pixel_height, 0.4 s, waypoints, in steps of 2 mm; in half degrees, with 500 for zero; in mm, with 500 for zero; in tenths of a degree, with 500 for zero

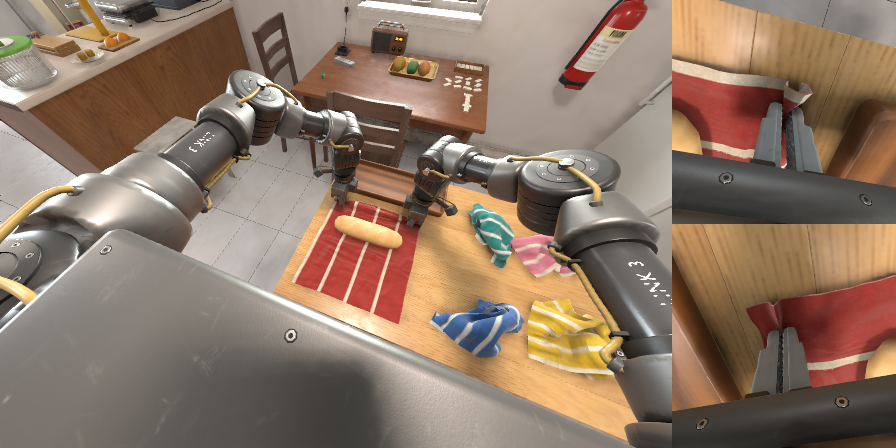R 257 643 419, 0 100 0, -37 0 -93, 2. L 25 643 511, 0 100 0, 37 0 93, 7. Base. Camera 1497, 0 84 54, 100 0 0

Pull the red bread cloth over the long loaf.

R411219433508500497498 L342198432509500497497 B500500500
